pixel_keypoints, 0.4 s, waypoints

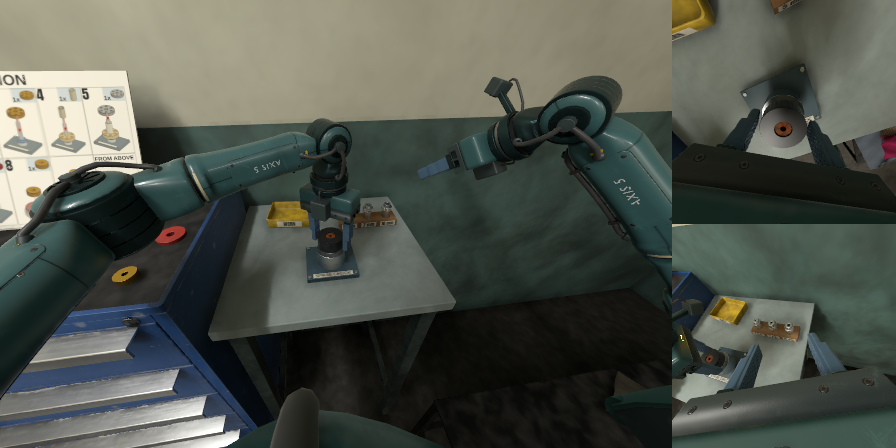R 207 -113 460, -40 11 91, 85 -31 41, 65. L -11 32 490, 1 81 59, 88 27 -38, 66. Base. Head -7 37. Camera 396, 0 -80 -60

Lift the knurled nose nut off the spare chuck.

R661379501585424499612411500 L493447500498540462491503534 B501499500 E502497
